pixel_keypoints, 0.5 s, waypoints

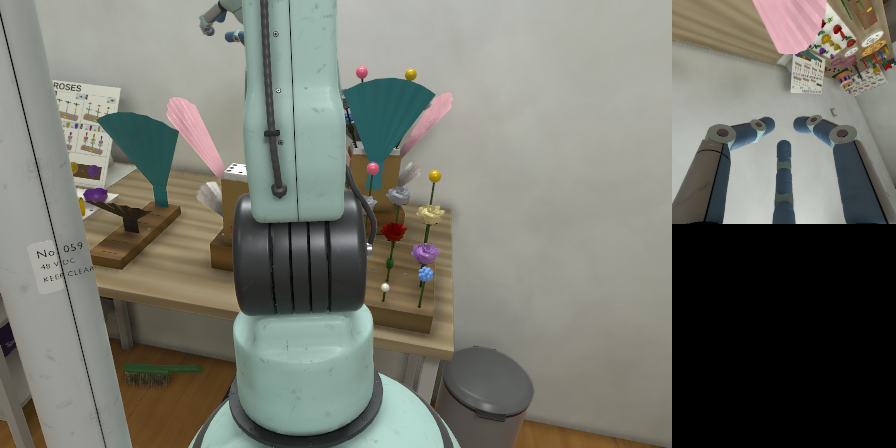R -209 -359 899, -58 17 79, -72 -56 -41, 26, tips 0 -21 146, 18 11 147, -18 10 147. Base. Camera 570, 7 -88 -47

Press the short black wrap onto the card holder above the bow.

R338187537344244546323213554t500500500i500500500m500500500 B500500500
